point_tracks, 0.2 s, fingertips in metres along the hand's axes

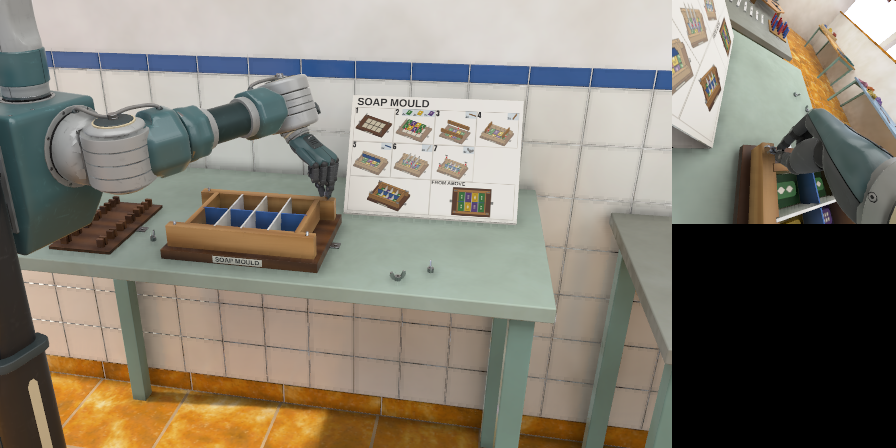R -25 -76 1546, 7 93 37, 78 18 -59, 0, tips 14 40 124, 16 54 126, 7 45 63, -10 43 56, -22 42 51. Base. Camera 669, -1 -91 -42
0: (320.2, 140.2, 1.501)
1: (320.9, 189.7, 1.552)
2: (327.5, 191.0, 1.540)
3 thumb: (0.014, 0.040, 0.124)
4 index: (0.016, 0.054, 0.126)
5 middle: (0.007, 0.045, 0.063)
6 ring: (-0.010, 0.043, 0.056)
7 little: (-0.022, 0.042, 0.051)
base: (0.000, 0.000, 0.000)

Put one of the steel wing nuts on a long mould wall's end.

0: (319.9, 139.7, 1.501)
1: (320.1, 189.1, 1.552)
2: (326.8, 190.5, 1.540)
3 thumb: (0.014, 0.038, 0.124)
4 index: (0.016, 0.055, 0.126)
5 middle: (0.007, 0.045, 0.062)
6 ring: (-0.010, 0.043, 0.055)
7 little: (-0.021, 0.041, 0.051)
